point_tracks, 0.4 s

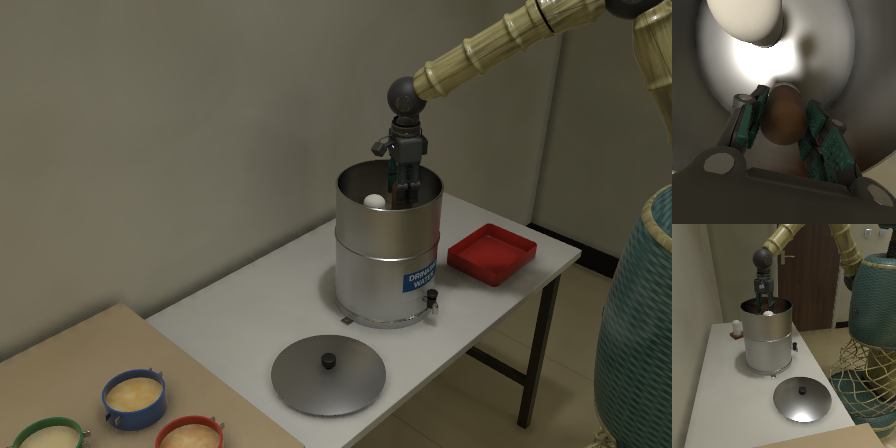R 154 -77 1682, 0 85 53, -25 -51 82, 46. Camera 1093, 1 -85 -52
0: (404.0, 142.7, 1.618)
1: (406.4, 196.6, 1.654)
2: (397.1, 183.1, 1.709)

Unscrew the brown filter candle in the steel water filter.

0: (404.0, 142.8, 1.618)
1: (413.1, 192.4, 1.671)
2: (390.0, 187.5, 1.691)
